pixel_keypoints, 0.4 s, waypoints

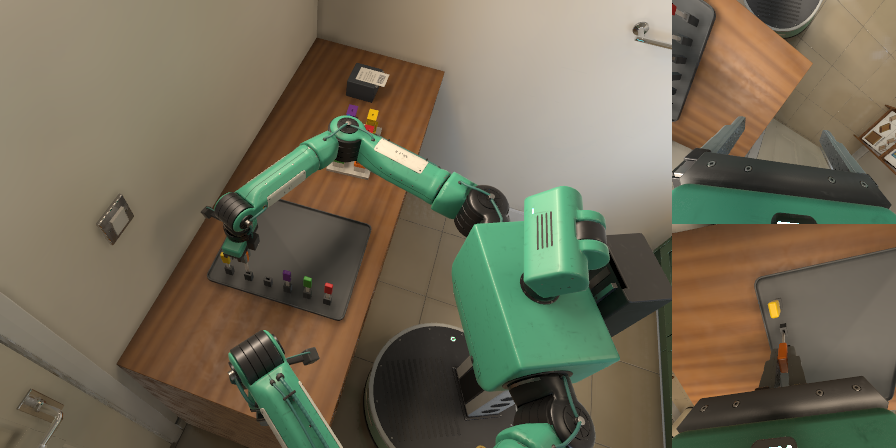R -245 86 1231, -6 54 84, 30 -79 53, 11. L -141 333 921, -6 55 84, 11 84 -54, 110. Base. Camera 2052, 6 -55 -84

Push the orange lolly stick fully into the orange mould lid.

R402487456406531461409521457 L425720500 B500500500
